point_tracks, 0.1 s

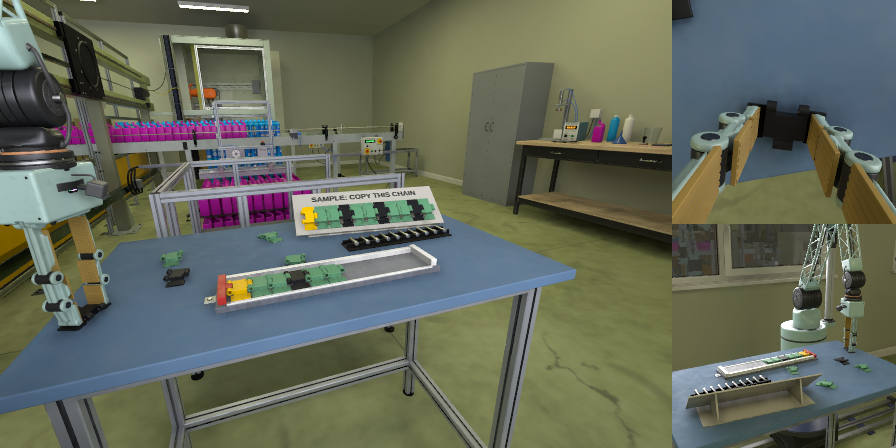R -452 139 562, 2 95 30, -1 31 -95, 52. Camera 324, -3 -95 -31
0: (61.8, 237.9, 0.525)
1: (96.1, 290.6, 0.596)
2: (64.6, 312.6, 0.527)

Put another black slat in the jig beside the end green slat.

0: (61.8, 237.9, 0.525)
1: (91.8, 293.6, 0.586)
2: (70.0, 308.9, 0.538)
